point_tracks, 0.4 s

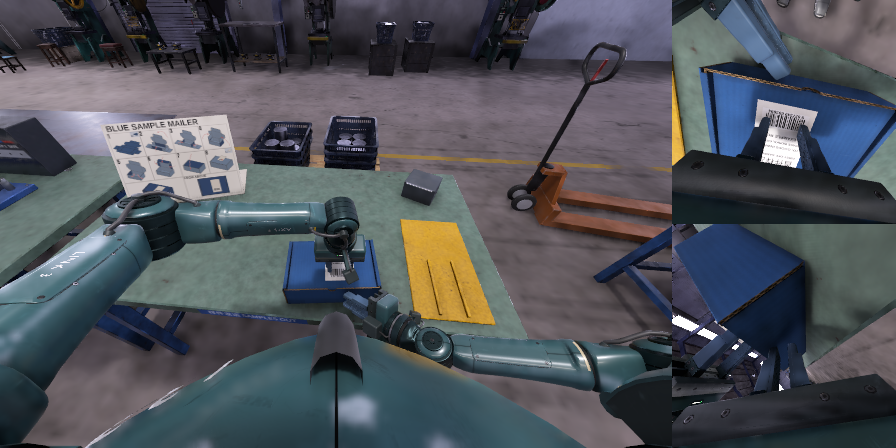R 33 189 553, -70 -20 69, 0 96 28, 13. L 9 112 581, 0 60 80, -100 0 0, 39. Base. Head 0 46. Camera 586, 0 -70 -72
0: (390.7, 324.3, 0.471)
1: (348.5, 293.7, 0.548)
2: (348.3, 305.1, 0.557)
10: (339.0, 241.7, 0.485)
11: (327.1, 266.2, 0.581)
12: (349.7, 266.2, 0.581)
base: (0.000, 0.000, 0.000)
head: (0.001, 0.802)

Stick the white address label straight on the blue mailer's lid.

0: (390.1, 322.4, 0.473)
1: (348.3, 291.8, 0.551)
2: (348.1, 303.4, 0.560)
10: (339.0, 251.6, 0.475)
11: (326.9, 275.8, 0.570)
12: (350.1, 275.6, 0.570)
